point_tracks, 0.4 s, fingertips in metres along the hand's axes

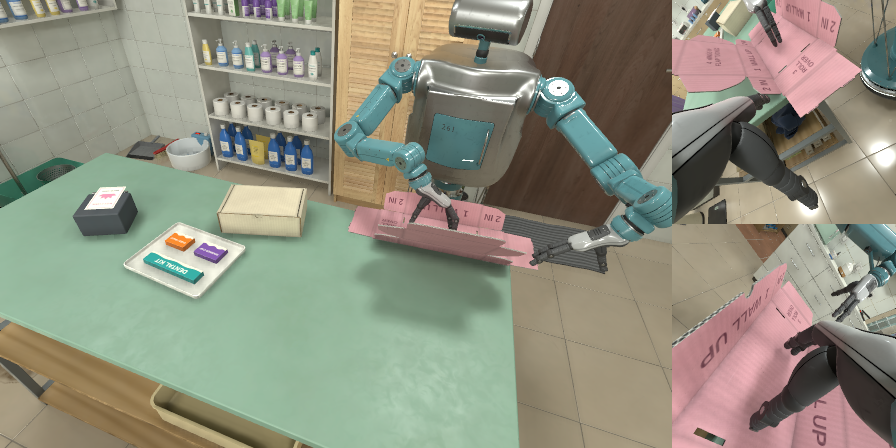R 288 3 1054, -9 87 49, 93 24 -26, 96, tips 16 -12 123, 21 106 124, 4 106 125. L 612 109 889, 14 79 60, 97 1 -24, 96, tips 15 13 123, 27 -144 97, 4 -153 101. Base. Camera 1465, 3 -78 -63
0: (440.0, 187.3, 0.995)
1: (411.6, 219.3, 1.069)
2: (450.3, 228.6, 1.039)
3 thumb: (0.016, -0.012, 0.123)
4 index: (0.021, 0.106, 0.124)
5 middle: (0.004, 0.106, 0.125)
10: (589.8, 228.9, 0.817)
11: (602.1, 266.6, 0.875)
12: (550.3, 264.9, 0.903)
13 thumb: (0.015, 0.013, 0.123)
14 index: (0.027, -0.144, 0.097)
15 middle: (0.004, -0.153, 0.101)
base: (0.000, 0.000, 0.000)

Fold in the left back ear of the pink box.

0: (439.0, 191.7, 0.987)
1: (410.9, 222.7, 1.066)
2: (449.9, 230.9, 1.041)
4 index: (0.021, 0.105, 0.124)
10: (567.6, 235.5, 0.836)
11: (582.8, 266.1, 0.902)
12: (535.3, 272.8, 0.918)
15 middle: (0.005, -0.154, 0.101)
